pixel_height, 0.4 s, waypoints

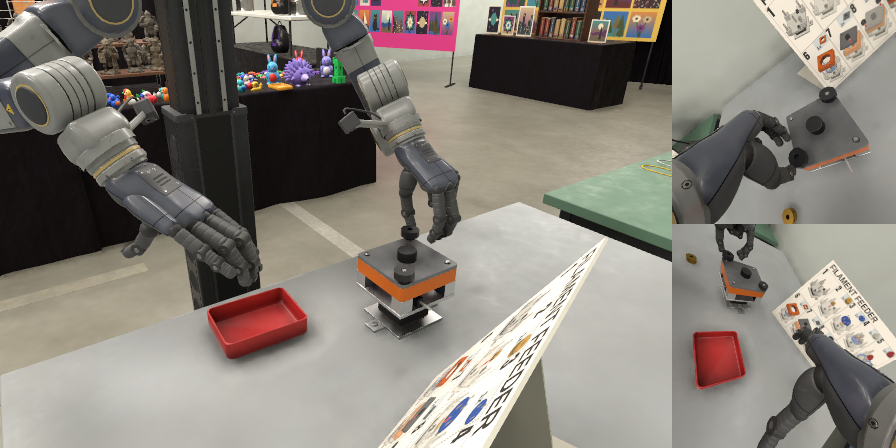R -176 305 502, 0 100 0, 97 0 -24, 96, tips 15 -36 106, 21 130 107, 4 131 108, -13 131 105, -30 124 85. L 140 342 693, 0 100 -1, -67 0 75, 36, tips 12 -22 124, 24 -72 125, 7 -73 125, -10 -40 66, -22 -39 59. Base. Camera 472, 0 44 90, 100 0 0

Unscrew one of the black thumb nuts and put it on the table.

R190269167t500500500i500500500m500500500r500500500l500501498 L412228128500500500496t504501500i500505500m500505500r500500500l500500500 B500500500
